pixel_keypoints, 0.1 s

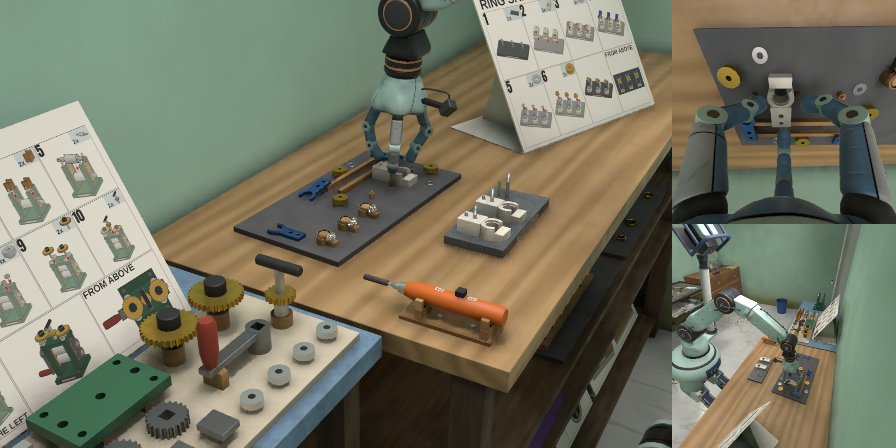R 98 -113 1373, -5 86 51, -92 16 -37, 45, tips 0 -31 147, 26 15 146, -26 15 146. Base. Camera 584, -2 -89 -46

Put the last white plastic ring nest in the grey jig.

R558299507565394507534401508t500500500i500500500m501500500 B500500500
